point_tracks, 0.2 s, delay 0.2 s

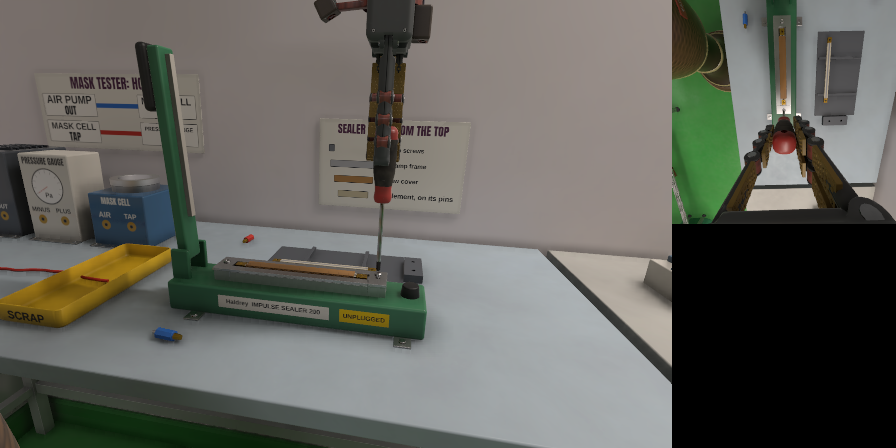R 62 -101 479, -3 96 29, 16 -28 94, 31. Base. Camera 296, 3 -96 -29
0: (388.4, 46.8, 0.444)
1: (381.0, 148.1, 0.455)
2: (382.6, 144.9, 0.503)
base: (0.000, 0.000, 0.000)

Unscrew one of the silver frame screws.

0: (391.0, 47.3, 0.447)
1: (377.7, 146.3, 0.479)
2: (390.7, 146.2, 0.487)
